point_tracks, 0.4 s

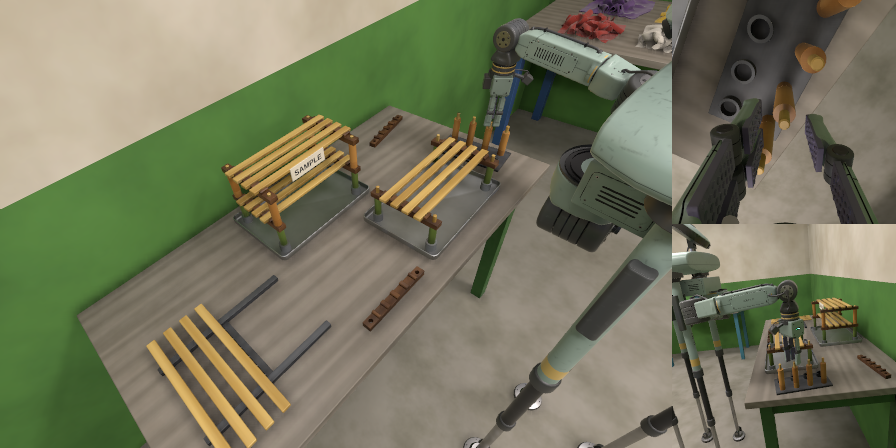R 496 -341 1161, 10 68 72, 22 -72 65, 35. Base. Camera 1552, -10 -68 -73
0: (499.4, 79.4, 1.074)
1: (491.4, 120.6, 1.143)
2: (490.3, 111.3, 1.179)
base: (0.000, 0.000, 0.000)

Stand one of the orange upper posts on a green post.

0: (495.3, 97.5, 1.115)
1: (487.8, 136.2, 1.184)
2: (486.8, 126.8, 1.220)
